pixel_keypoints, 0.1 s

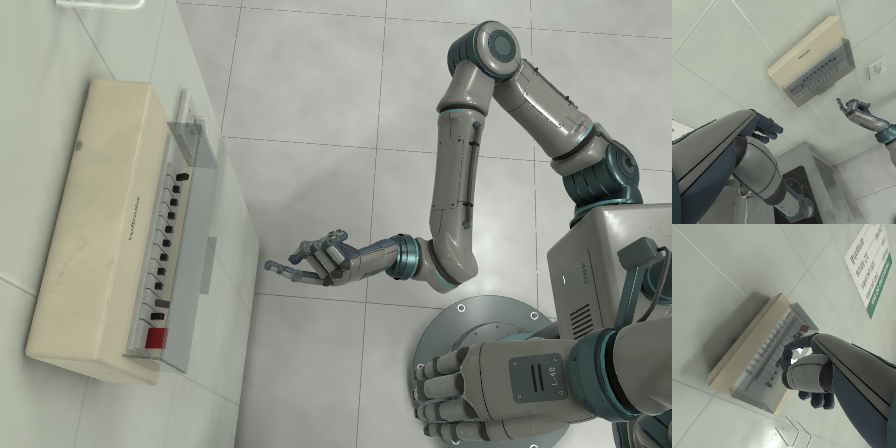R -51 8 891, -77 -64 -2, -56 68 -47, 0, tips 33 78 94, 29 110 116, 5 29 74, -8 26 69, -19 29 64. L 135 143 598, -1 34 94, 100 -5 2, 93, tips 15 10 122, 21 -103 119, 4 -105 123, -13 -106 119, -28 -102 98. Camera 2183, 1 -34 -94

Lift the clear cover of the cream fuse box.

R522591516460504507452518507t500500500i500500500m500500500r500500500l501500501 L678702500
